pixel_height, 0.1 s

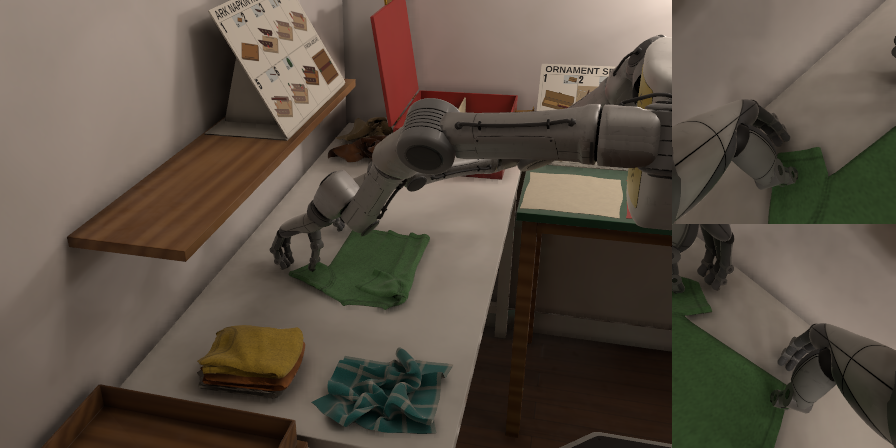R 7 863 1710, -3 100 1, -96 -4 29, 41, tips 14 22 134, 25 79 135, 6 80 136, -11 80 131. L -114 863 1534, -3 100 1, 90 3 -42, 43, tips 14 -21 134, 24 -80 136, 7 -80 135, -11 -81 132. Base. Camera 888, -2 45 89, 100 4 0

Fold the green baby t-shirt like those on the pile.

R352228016500500500501t500500500i500501501r500500500 L300264016500500500501t500500500i500500500m500500500r500500500 B500500500
